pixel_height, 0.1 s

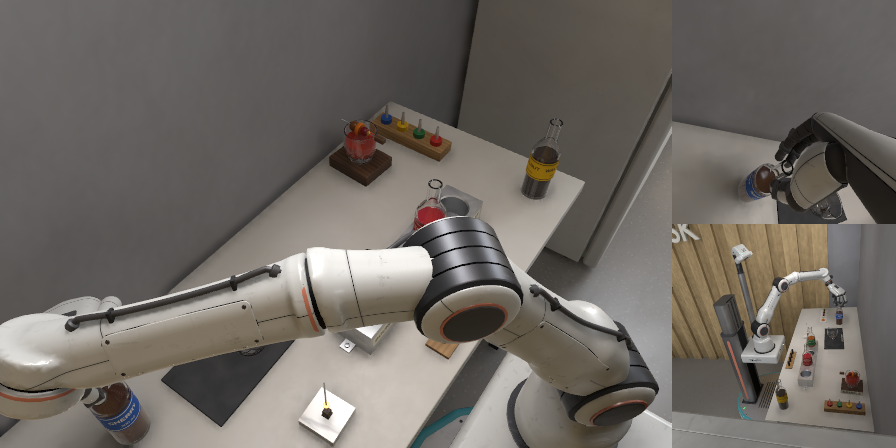R -375 731 363, 0 100 0, -42 0 91, 32, tips 21 40 177, 34 93 178, 9 94 178, -14 57 94, -30 55 84. Base. Camera 916, -2 74 67, 100 3 0

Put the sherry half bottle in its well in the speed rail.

R093378184500500500499t500502500i500499500m500498500r500500500l500500500
